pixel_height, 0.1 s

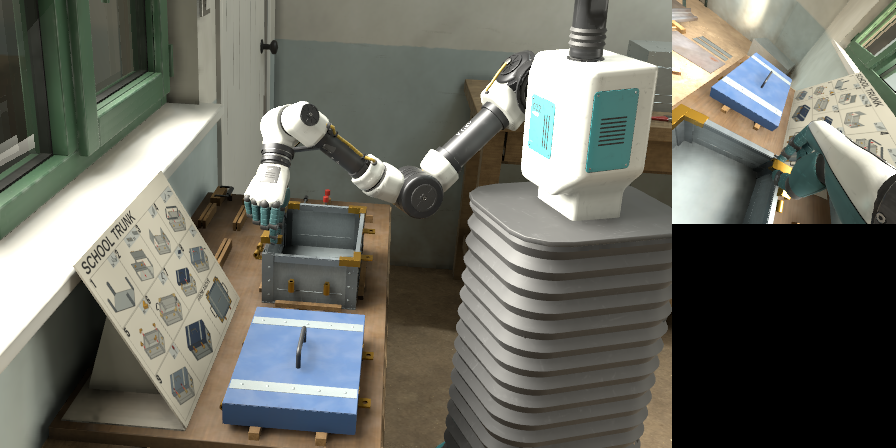R -94 605 1393, 0 100 -2, -20 -2 -98, 3, tips 15 33 124, 17 56 126, 7 45 63, -10 42 56, -22 41 51. Base. Camera 765, 2 38 92, 100 -4 0

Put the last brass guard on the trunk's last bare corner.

R273240157500491500497t502514495i501485495m500500500r500500500l501499501 B500500500
